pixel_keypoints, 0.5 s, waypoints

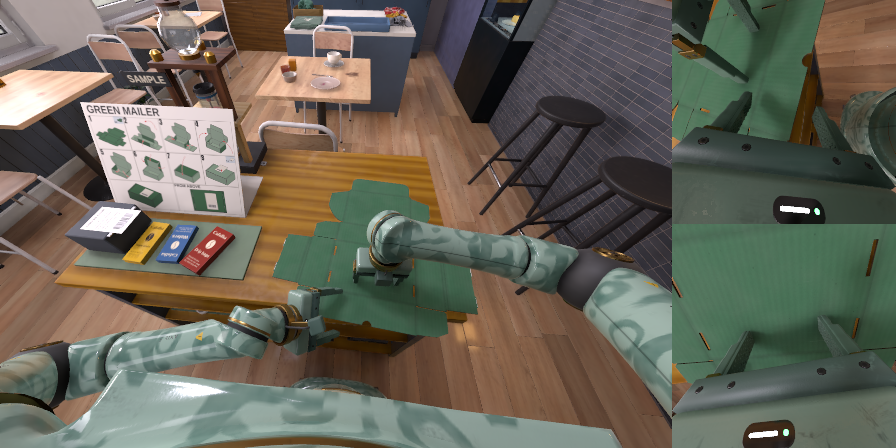R 100 138 561, 0 57 82, 100 5 -4, 90. L -3 203 517, 68 13 72, -8 99 -10, 85. Base. Head 6 53. Camera 1345, 0 -61 -80

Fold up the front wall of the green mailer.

R546546485514574494562583483 L456644500 B500500500
